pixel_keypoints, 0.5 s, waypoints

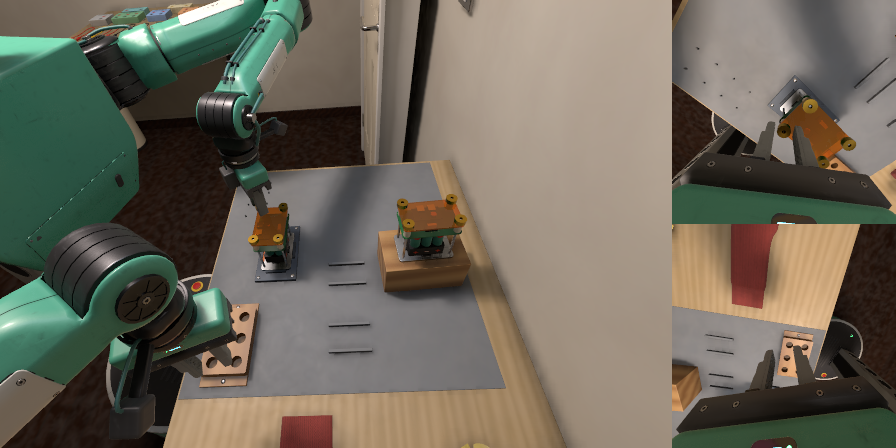R -164 179 414, 7 66 75, -94 31 -18, 28. L -165 -41 680, 7 66 75, 55 60 -58, 27. Base. Camera 592, -7 -66 -75

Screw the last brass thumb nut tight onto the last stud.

R331644499 L407401500431474508414465493 B500500500
